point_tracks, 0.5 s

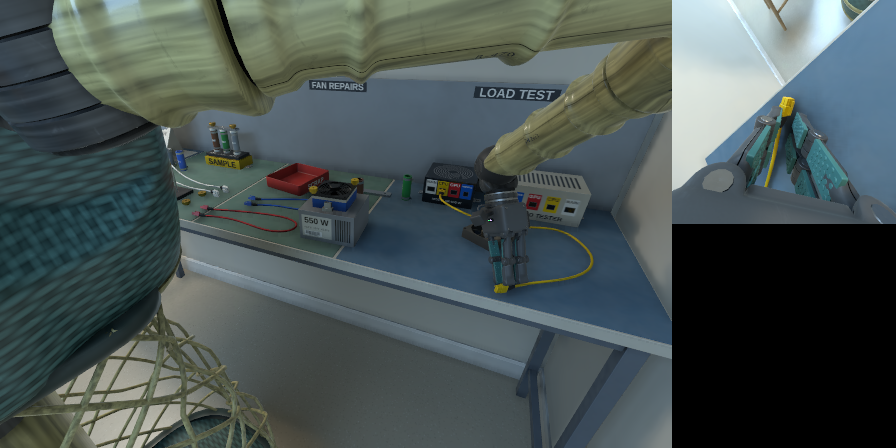R 363 106 681, 10 99 -2, -14 4 99, 17. Base. Camera 1318, -2 -86 -50
0: (502.1, 216.7, 0.684)
1: (514.9, 274.8, 0.663)
2: (503.0, 272.8, 0.700)
base: (0.000, 0.000, 0.000)

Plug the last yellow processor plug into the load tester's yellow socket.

0: (506.8, 220.4, 0.672)
1: (517.3, 279.8, 0.657)
2: (505.2, 276.5, 0.694)
